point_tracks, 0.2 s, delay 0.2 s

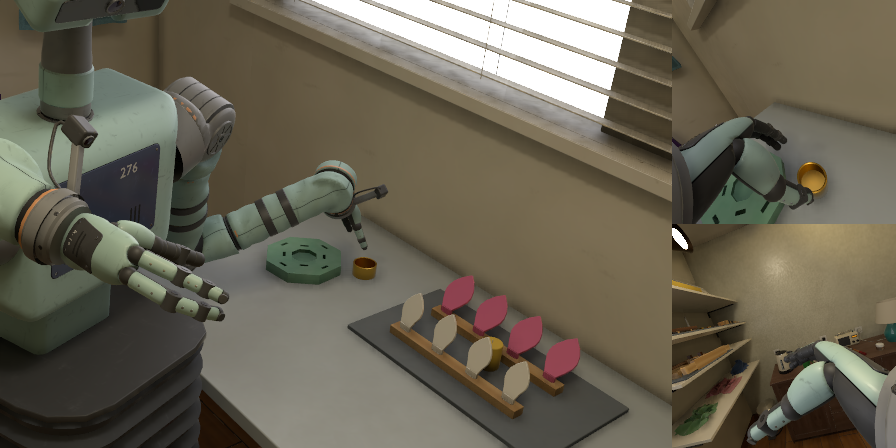R -109 45 775, 87 32 39, 30 30 -91, 81, tips 13 -10 103, 18 89 104, 3 90 105. L 43 20 1824, 35 78 53, 25 47 -85, 64, tips 12 -1 104, 17 -78 105, 3 -78 105. Base. Camera 937, 9 -89 -46
0: (60.1, 232.0, 0.729)
1: (192.8, 257.1, 0.821)
2: (213.4, 300.4, 0.730)
3: (0.013, -0.010, 0.103)
4: (0.018, 0.089, 0.104)
5: (0.003, 0.090, 0.105)
10: (335.7, 184.1, 1.761)
11: (363.1, 243.9, 1.788)
12: (351.4, 223.3, 1.860)
13: (0.012, -0.001, 0.104)
14: (0.017, -0.078, 0.105)
15: (0.003, -0.078, 0.105)
base: (0.000, 0.000, 0.000)

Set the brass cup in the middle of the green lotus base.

0: (61.0, 231.9, 0.729)
1: (193.5, 257.0, 0.821)
2: (214.2, 300.4, 0.730)
10: (335.1, 189.1, 1.770)
11: (363.4, 248.3, 1.796)
12: (352.4, 227.7, 1.869)
